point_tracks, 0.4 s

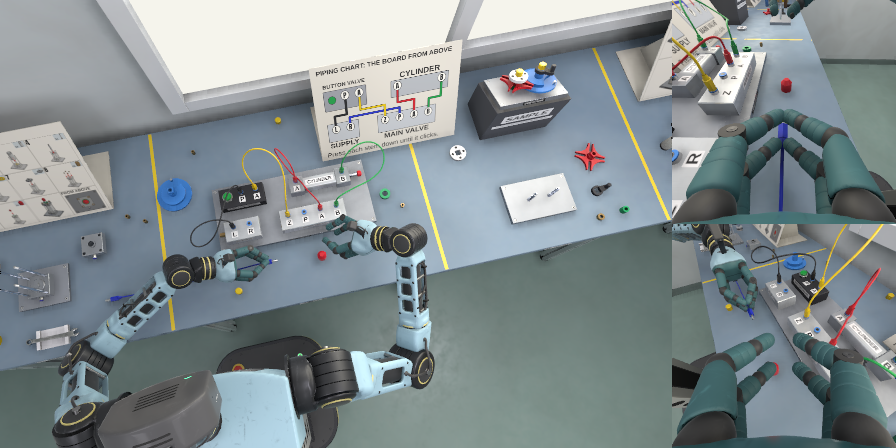R -7 32 1179, -79 -2 61, 24 -93 28, 18, tips 19 -17 131, 19 17 131, -19 17 131, -19 -17 131. L -202 104 1246, 86 -6 50, 22 94 -27, 0, tips 19 5 130, 19 -6 131, -19 -10 132, -19 7 131. Base. Camera 1302, 0 -28 -96
0: (371.0, 237.2, 1.105)
1: (330.3, 242.3, 1.174)
2: (333.9, 228.5, 1.184)
3: (0.019, -0.017, 0.131)
4: (0.019, 0.017, 0.131)
5: (-0.019, 0.017, 0.131)
6: (-0.019, -0.017, 0.131)
10: (217.3, 266.0, 1.186)
11: (261.7, 264.7, 1.243)
12: (260.4, 257.7, 1.249)
13: (0.019, 0.005, 0.130)
14: (0.019, -0.006, 0.131)
15: (-0.019, -0.010, 0.132)
16: (-0.019, 0.007, 0.131)
base: (0.000, 0.000, 0.000)

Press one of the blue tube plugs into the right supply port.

0: (371.0, 237.3, 1.105)
1: (330.3, 242.2, 1.174)
2: (333.8, 228.6, 1.184)
5: (-0.019, 0.018, 0.131)
10: (215.7, 264.0, 1.162)
11: (259.7, 259.9, 1.227)
12: (258.2, 252.6, 1.230)
13: (0.019, -0.001, 0.128)
14: (0.019, 0.006, 0.125)
15: (-0.019, 0.004, 0.126)
16: (-0.019, -0.006, 0.125)
